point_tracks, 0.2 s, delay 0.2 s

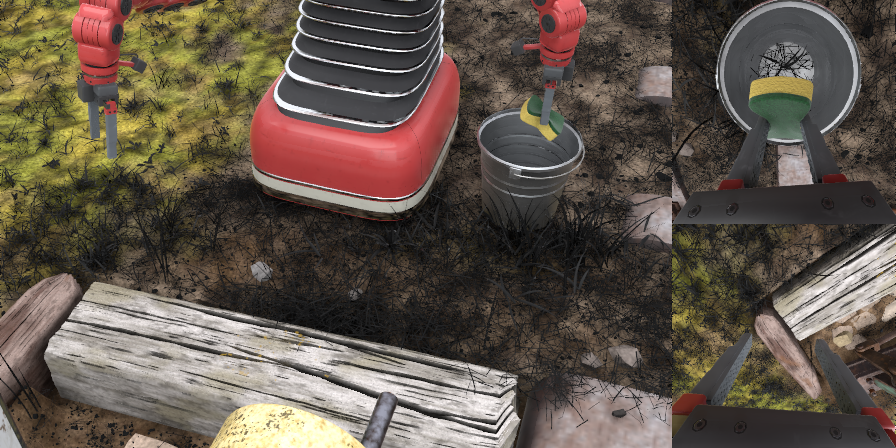R -467 -164 1634, -11 83 54, 56 50 -66, 80. L 466 -246 1814, 2 74 67, 26 -66 71, 37. Camera 1342, -2 -74 -67
0: (99.7, 85.7, 1.569)
1: (93.3, 130.4, 1.667)
2: (111.7, 152.1, 1.601)
10: (552.9, 65.6, 1.733)
11: (545.5, 105.3, 1.834)
12: (543.4, 119.7, 1.794)

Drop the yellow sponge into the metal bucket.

0: (99.7, 85.5, 1.569)
1: (93.2, 130.3, 1.667)
2: (111.7, 152.0, 1.601)
10: (552.2, 70.3, 1.743)
11: (544.9, 109.8, 1.843)
12: (542.9, 123.7, 1.804)
